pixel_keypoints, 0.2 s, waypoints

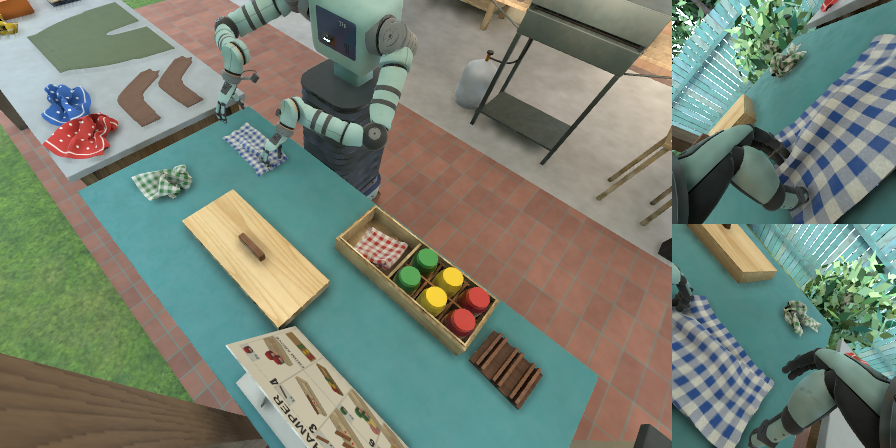R -380 -409 1163, 4 45 89, -68 67 -31, 75, tips 13 -5 104, 18 83 105, 3 83 105. L -232 -237 1165, -8 56 83, 67 -58 45, 40, tips 13 -12 104, 17 -64 105, 4 -64 105. Base. Camera 1646, 7 -55 -83

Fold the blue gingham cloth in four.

R385293500406324499388344502i500499499m500501499 L433366498443397501428411495t500509500i500491501m500491501 B500499500
